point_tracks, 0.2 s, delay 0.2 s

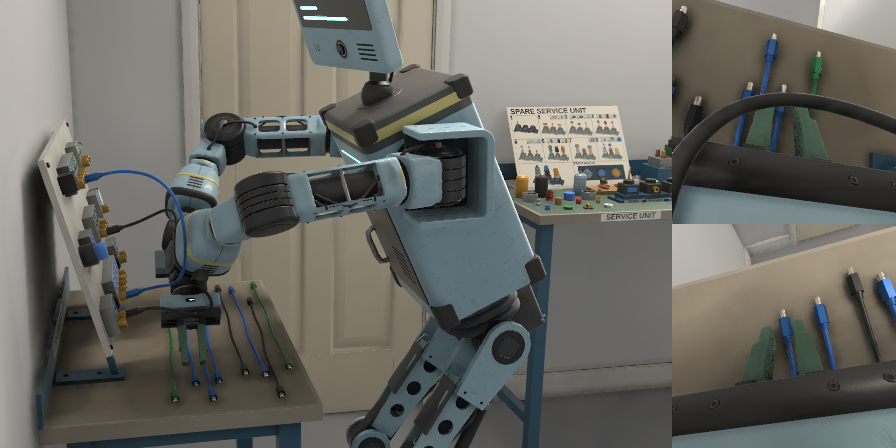R -365 139 2125, -16 52 84, 98 -4 21, 21. L -262 246 1675, 14 85 -50, -98 4 -21, 21. Base. Camera 674, 1 -97 -23
0: (179.5, 257.1, 2.024)
1: (169.8, 283.0, 2.120)
2: (187.5, 282.0, 2.129)
10: (188.7, 298.4, 1.735)
11: (181.5, 357.5, 1.671)
12: (204.0, 355.9, 1.679)
base: (0.000, 0.000, 0.000)

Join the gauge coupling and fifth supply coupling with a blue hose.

0: (179.2, 259.3, 2.033)
1: (169.5, 284.9, 2.129)
2: (187.2, 284.0, 2.137)
10: (188.9, 303.5, 1.730)
11: (183.1, 363.0, 1.666)
12: (203.4, 361.5, 1.674)
